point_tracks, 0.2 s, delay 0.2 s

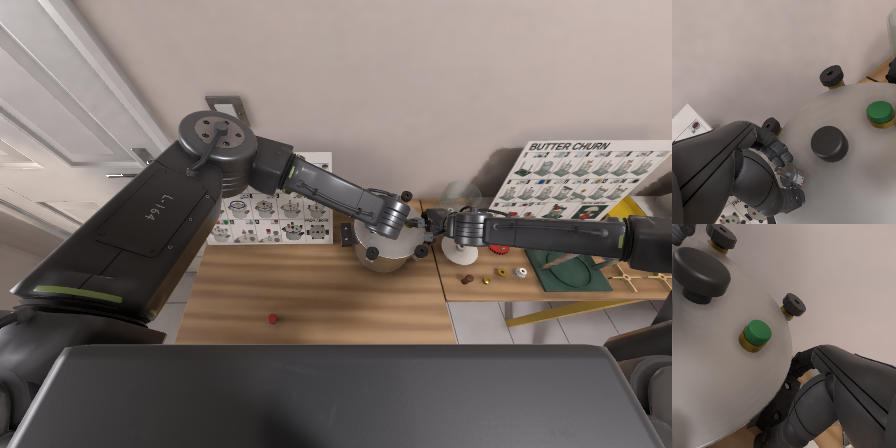R 272 20 671, 0 52 85, -2 -85 52, 66, tips 12 0 104, 20 78 105, 5 78 105, -8 35 47, -18 35 42. L 95 -2 619, 0 53 85, 13 84 -52, 30, tips 12 -18 105, 20 -60 106, 5 -61 105, -8 -34 56, -18 -33 50. Base. Head 0 58. Camera 685, 0 -53 -85
0: (442.4, 206.0, 0.568)
1: (429.5, 242.5, 0.648)
2: (422.7, 217.6, 0.693)
3: (0.012, 0.000, 0.104)
4: (0.020, 0.078, 0.105)
5: (0.005, 0.078, 0.105)
6: (-0.008, 0.035, 0.047)
7: (-0.018, 0.035, 0.042)
10: (376.2, 194.5, 0.517)
11: (371.4, 229.9, 0.606)
12: (367.6, 214.6, 0.632)
13: (0.012, -0.018, 0.105)
14: (0.020, -0.060, 0.106)
15: (0.005, -0.061, 0.105)
16: (-0.008, -0.034, 0.056)
17: (-0.018, -0.033, 0.050)
base: (0.000, 0.000, 0.000)
head: (-0.001, 1.012)

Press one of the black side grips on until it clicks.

0: (442.3, 205.8, 0.569)
1: (428.8, 240.0, 0.652)
2: (423.3, 219.4, 0.690)
3: (0.016, 0.035, 0.100)
4: (0.019, 0.060, 0.105)
5: (0.005, 0.063, 0.103)
6: (-0.009, 0.036, 0.047)
10: (376.2, 194.7, 0.518)
11: (370.4, 226.0, 0.613)
12: (368.5, 218.5, 0.626)
13: (0.012, -0.027, 0.105)
14: (0.020, -0.053, 0.106)
15: (0.005, -0.049, 0.105)
17: (-0.017, -0.033, 0.050)
